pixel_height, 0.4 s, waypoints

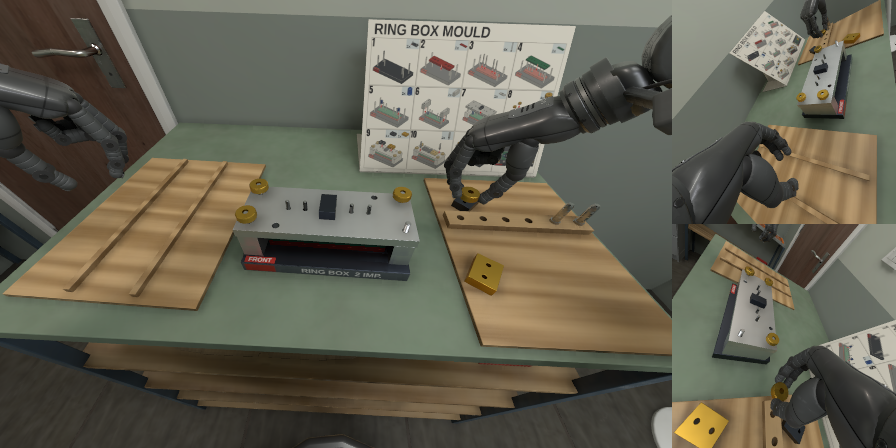R 211 227 287, 0 100 1, -84 0 53, 21, tips 15 28 124, 24 63 126, 6 64 126, -10 43 56, -22 42 51. L -307 183 255, 1 100 1, -75 1 -66, 34, tips 15 -23 124, 24 -71 125, 6 -71 125, -10 -40 66, -22 -39 60. Base. Head -4 30. Camera 334, 2 73 69, 100 -2 0

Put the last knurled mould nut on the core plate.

R427201127499503500485t501512497i499495499m500494497r500500500l500500500 L089172150500500500501t500500500i500500500m500500500r500500499l500500500 B500500500 E501500
